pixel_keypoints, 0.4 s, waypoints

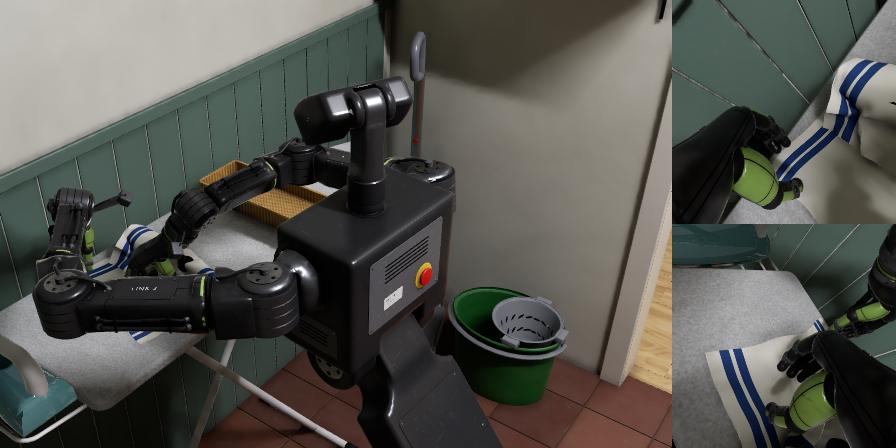R -366 140 1637, 1 84 54, -100 -4 8, 40, tips 15 19 124, 21 74 125, 4 74 125, -13 74 122, -27 77 109. L -529 74 1715, 1 84 55, 50 47 -73, 40, tips 15 -19 124, 21 -74 125, 4 -75 125, -13 -75 122, -28 -77 109. Base. Camera 1947, 0 -83 -55

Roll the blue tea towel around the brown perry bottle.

R295550484317625484290623484t500500500i500500500m500500500r500500500l500500500 L217491484230574486226552485t500500500i500501500m500500500r500500500l499501500 B500500500
